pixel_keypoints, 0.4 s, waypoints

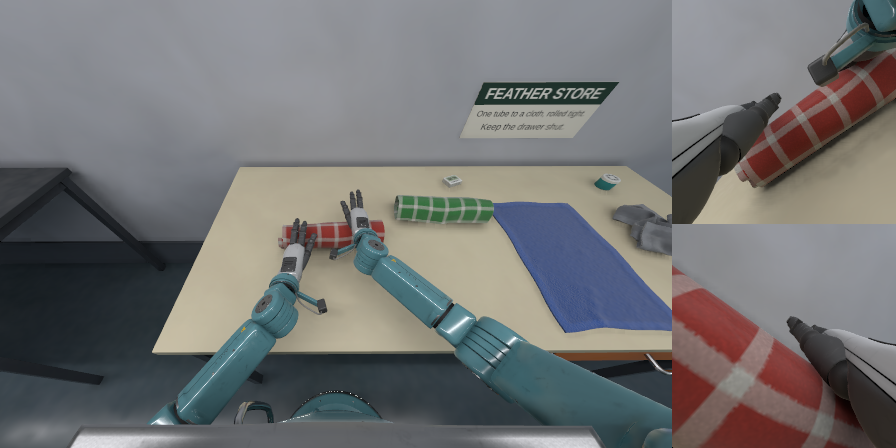R 54 1 737, -10 15 98, 6 -99 15, 29, tips 55 104 74, 26 143 97, 5 153 102. L -90 98 642, 10 14 99, 7 99 -15, 29, tips 55 -104 74, 27 -144 97, 4 -154 102. Base. Head 0 49. Camera 1372, 0 -66 -75

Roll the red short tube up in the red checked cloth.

R523491502515513501516487503t501500500i500500500m499499500 L457553514468567511467537512t502501501i500500500m500500500 B500500500
